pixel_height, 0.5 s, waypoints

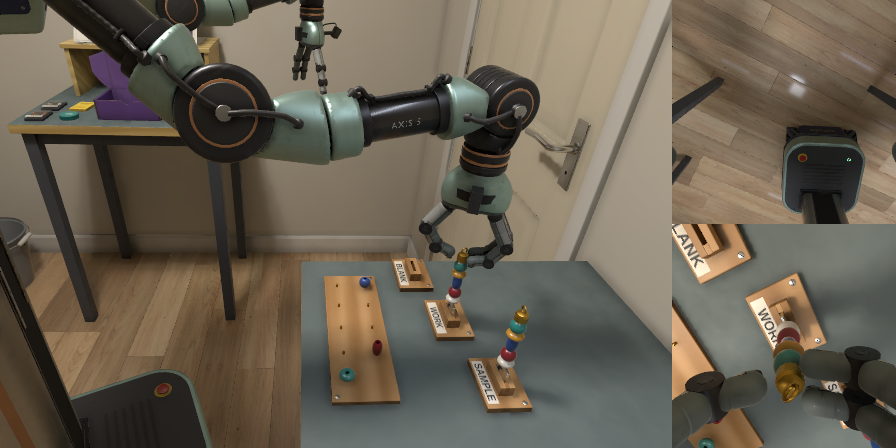R 199 378 530, 0 100 0, 95 0 -32, 17, tips 0 -18 129, 12 16 131, -12 17 131. L -53 295 1184, 0 100 0, 46 0 -89, 126, tips 0 75 145, 12 -74 147, -12 -74 147. Base. Camera 502, 2 52 85, 100 -4 0

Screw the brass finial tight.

R460259124500370499501t500500500i500500500m500500500 L310080208 B500500500
